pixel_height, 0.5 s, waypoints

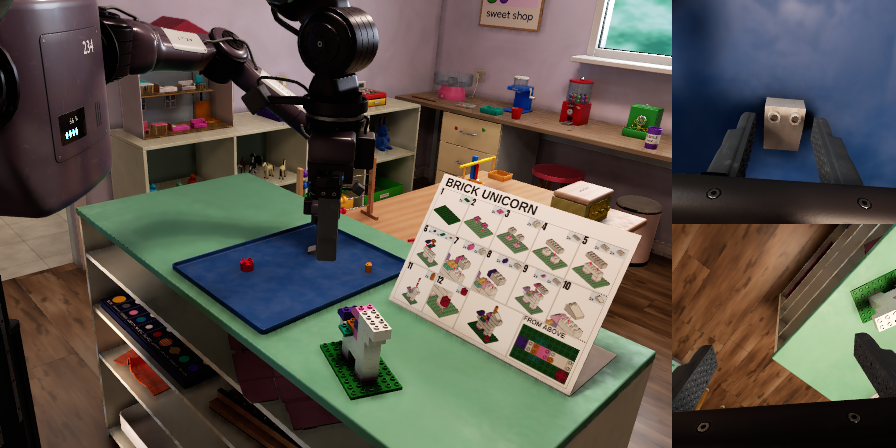R 5 266 629, 0 100 0, 4 0 100, 110. L -10 610 1347, 0 100 0, -3 0 -100, 44. Base. Camera 644, 2 38 92, 100 -5 0

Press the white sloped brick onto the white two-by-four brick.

R329227377500500500500 L319245023500500500500 B500500500
